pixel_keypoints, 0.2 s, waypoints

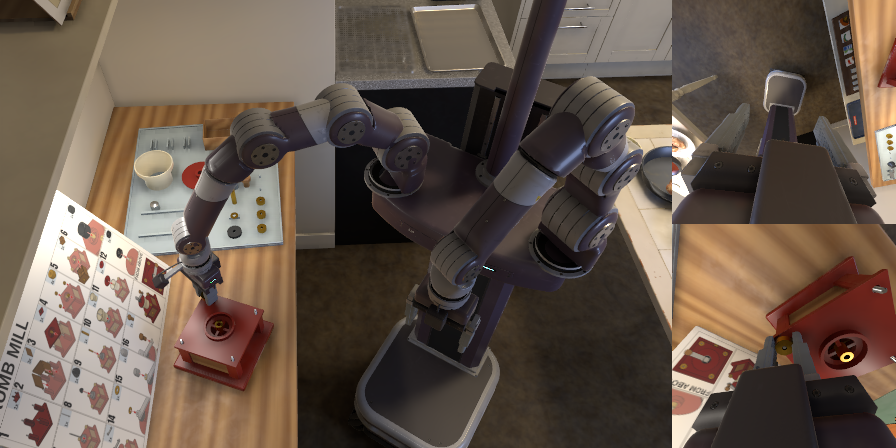R -302 164 1382, -1 63 78, 73 53 -42, 25. L 184 191 1071, 0 62 78, -85 -42 33, 94. Base. Camera 1292, 0 -62 -78

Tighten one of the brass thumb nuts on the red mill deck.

R362559500363592503379614498 B500500500
